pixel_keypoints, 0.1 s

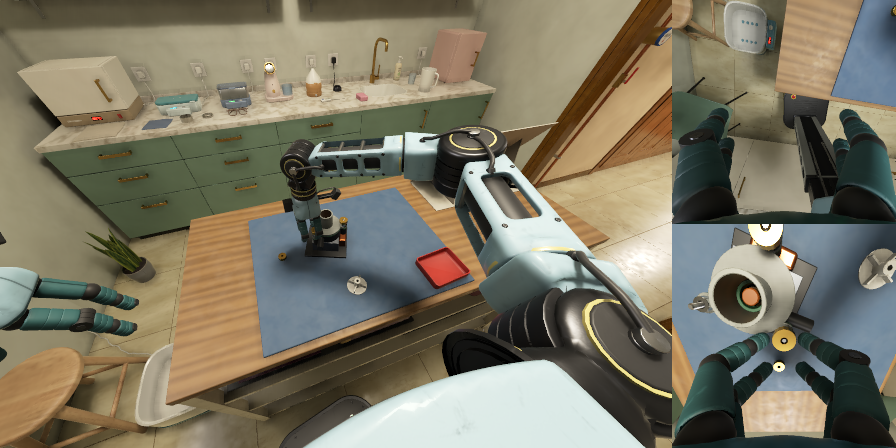R -76 19 627, -1 69 73, 33 69 -65, 29, tips 19 -22 131, 19 22 131, -19 21 131, -19 -21 130. L -329 139 267, 0 69 73, 88 -34 33, 112, tips 19 66 131, 19 -66 131, -19 -66 131, -19 66 131. Base. Head -28 47. Camera 586, 0 -69 -73

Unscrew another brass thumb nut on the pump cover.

R468457506472499502471514509t500500500i500500500m500500500r500499501 L115604499 B500500500 E501500
